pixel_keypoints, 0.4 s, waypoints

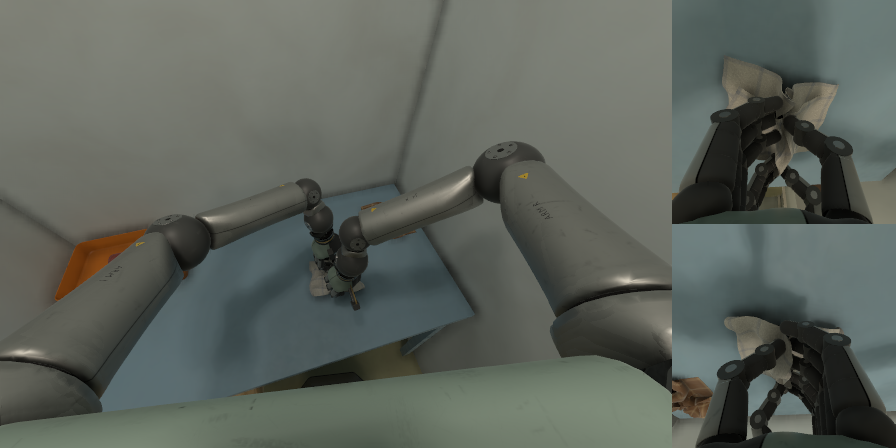R 16 193 768, -8 47 88, -93 28 -24, 1, tips 0 -6 142, 23 5 144, 0 12 147, -23 7 145. L -13 126 819, 14 60 78, 93 -35 11, 5, tips 0 8 142, 23 -10 144, 0 -15 146, -23 -9 145. Base. Head -6 53. Camera 1589, 0 -60 -80

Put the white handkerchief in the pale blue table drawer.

R509569477506585480503587483t500505498i500499500m500493498r500499500 L484524474494550479490555480t500495498i500500500m500506498r500501500 B500500500
